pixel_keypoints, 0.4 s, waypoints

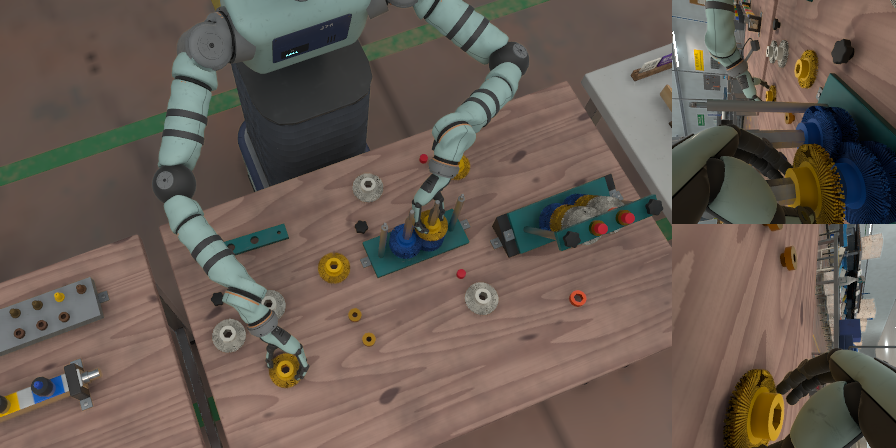R -110 311 1500, -12 84 52, 95 25 -19, 51, tips 13 8 105, 18 71 105, 3 72 105. L 214 -6 1540, 30 78 54, 83 -50 26, 31, tips 13 -20 105, 18 -62 105, 3 -66 106. Base. Camera 1525, -1 -39 -92

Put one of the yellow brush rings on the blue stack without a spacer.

R453650500434707500463720500t500499500i500500500m500500500 L581433511600493509588504512t501486497i499510499m500499499 B500500500
